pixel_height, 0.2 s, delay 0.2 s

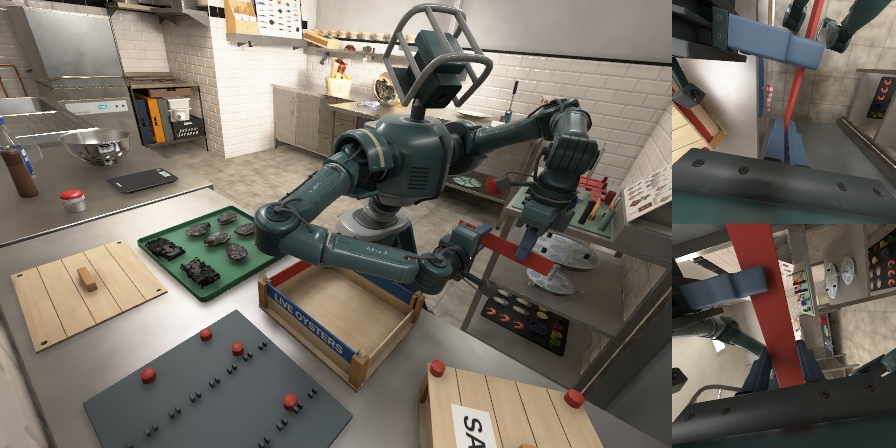R 359 348 573, 75 -1 67, 0 100 1, 35. L 417 340 510, 1 100 0, 74 -1 67, 3. Base. Camera 543, 4 51 86, 100 -8 0

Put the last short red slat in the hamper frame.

R482236195499500500517 L522252203500500500497 B500500500
